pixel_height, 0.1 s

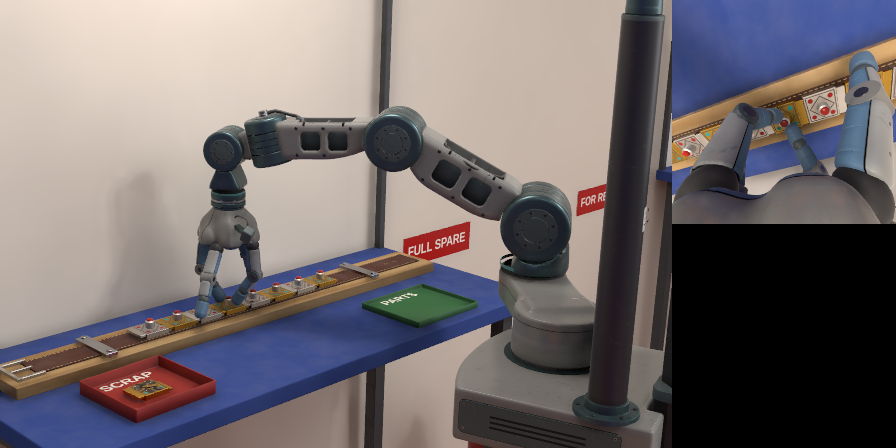R -174 651 1860, 0 100 0, -94 0 35, 11, tips 0 -15 158, 108 0 151, 0 15 158, -104 0 153. Base. Camera 703, 1 27 96, 100 -2 0

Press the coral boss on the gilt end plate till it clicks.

R228291057500500500490t500503498i500500501m500496498r501500500 B500500500
